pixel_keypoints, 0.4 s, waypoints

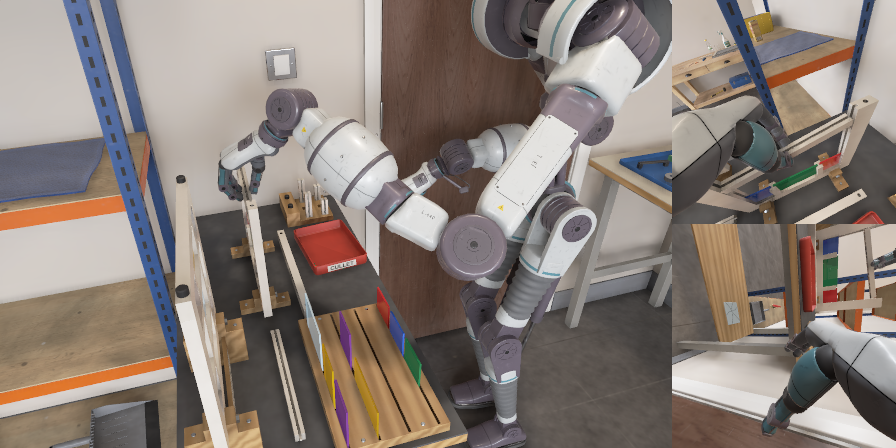R 189 -75 1615, -42 29 86, -78 37 -51, 119, tips 21 -14 152, 30 130 154, 6 130 154. L -209 -85 1161, -1 66 75, 98 -15 15, 13, tips 21 -45 155, 29 -79 156, 5 -77 156. Base. Camera 774, -4 -85 -53

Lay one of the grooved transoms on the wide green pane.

R577445500t500500500i500500500m500500500 L409429535419481532411483533t502471490i500515495m501515494 B499501500
